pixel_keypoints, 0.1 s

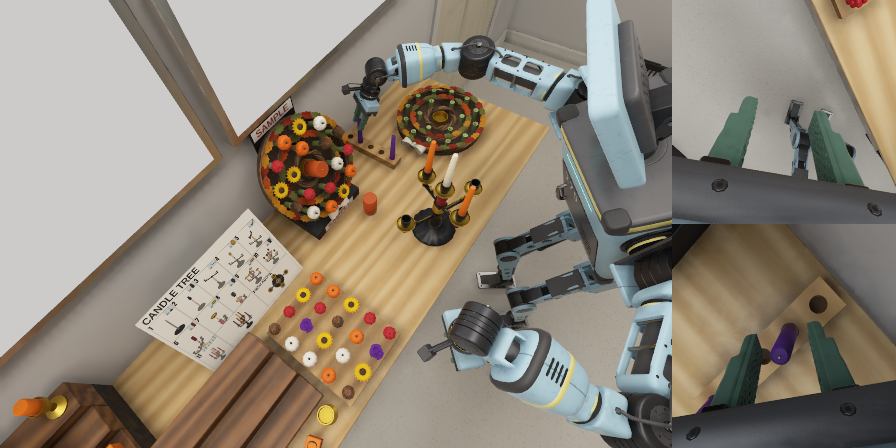R 85 -378 1294, -22 56 80, -35 -81 47, 39. L 263 276 780, 10 46 88, -13 -87 47, 44. Base. Camera 1113, -11 -46 -88

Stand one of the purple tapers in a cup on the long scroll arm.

R531308503525357503519341503 L627667500 B500500500
